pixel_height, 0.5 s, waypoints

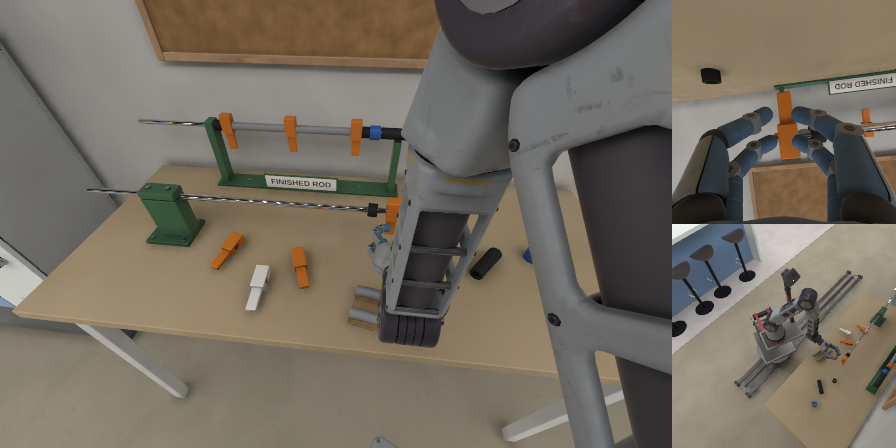R 127 448 423, 11 35 93, -98 -9 16, 19, tips 19 -19 145, 18 16 145, -18 17 145, -18 -16 145. Base. Head 30 44. Camera 561, 0 69 72, 100 0 0

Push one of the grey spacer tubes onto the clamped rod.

R395244105475513536512t500496501i500508502m500507502r500492502 B500500500
